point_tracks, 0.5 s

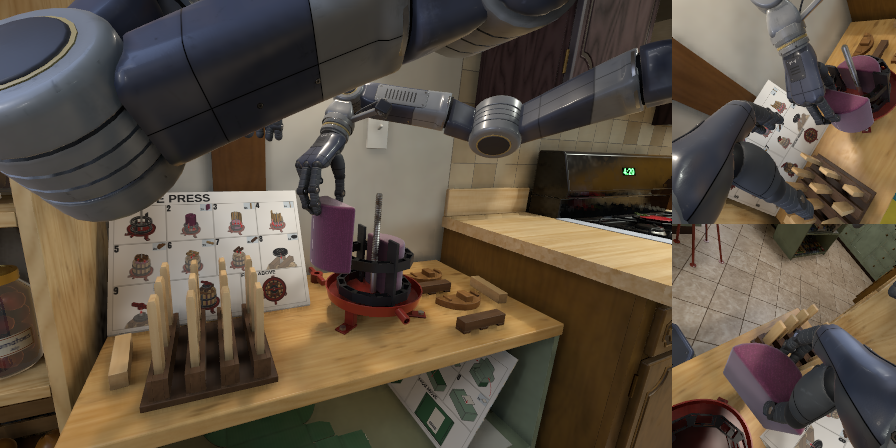R -17 -39 625, 9 97 22, -64 22 -73, 55, tips 15 13 125, 24 85 126, 6 81 125, -10 41 57, -22 42 52. L -112 -143 494, -3 97 23, -13 23 -97, 96, tips 15 12 123, 21 -106 124, 4 -106 125, -13 -107 122, -28 -104 102. Base. Camera 383, 4 -97 -23
0: (320.5, 139.7, 0.599)
1: (338.7, 199.8, 0.653)
2: (313.2, 206.6, 0.598)
3: (0.015, 0.013, 0.125)
4: (0.024, 0.085, 0.126)
5: (0.006, 0.081, 0.125)
6: (-0.010, 0.041, 0.057)
7: (-0.022, 0.042, 0.052)
10: (260.7, 44.3, 0.466)
11: (247.2, 127.9, 0.438)
12: (274.1, 132.0, 0.550)
13: (0.015, 0.012, 0.123)
14: (0.021, -0.106, 0.124)
15: (0.004, -0.106, 0.125)
16: (-0.013, -0.107, 0.122)
17: (-0.028, -0.104, 0.102)
base: (0.000, 0.000, 0.000)

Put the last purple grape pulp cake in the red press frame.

0: (346.1, 127.5, 0.657)
1: (359.1, 184.1, 0.705)
2: (341.9, 188.0, 0.661)
3: (0.019, 0.050, 0.115)
4: (0.022, 0.065, 0.124)
5: (0.006, 0.061, 0.120)
6: (-0.010, 0.043, 0.056)
7: (-0.021, 0.041, 0.051)
10: (260.9, 44.1, 0.466)
11: (247.3, 127.8, 0.438)
12: (274.2, 131.9, 0.550)
